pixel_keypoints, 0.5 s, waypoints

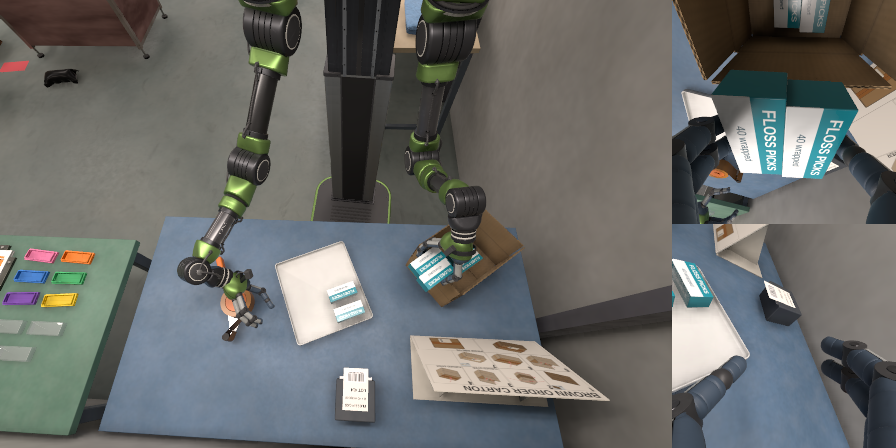R -221 268 922, 69 72 5, -27 32 -91, 68, tips 0 -44 146, 12 42 147, -12 42 147. L 287 125 896, -30 56 77, 52 78 -36, 86, tips 0 52 145, 12 -52 147, -12 -51 147. Base. Camera 1910, -3 -42 -91

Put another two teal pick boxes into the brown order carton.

R399588500434617504418645495i500500500m500500500 L651508519636559520615525513t500486500i500512500m500513500 B500500500
